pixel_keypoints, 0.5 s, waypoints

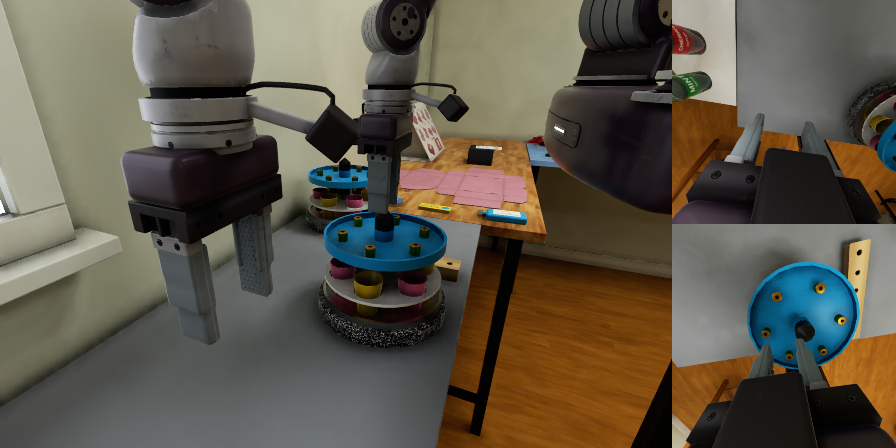R 69 -36 508, 0 93 38, 42 -34 84, 34. L -84 60 274, 1 92 38, 43 -35 83, 55. Base. Camera 370, -1 -93 -38

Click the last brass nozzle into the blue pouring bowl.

R585304660574424641584410654 L372383503423577502358651502 B500500500
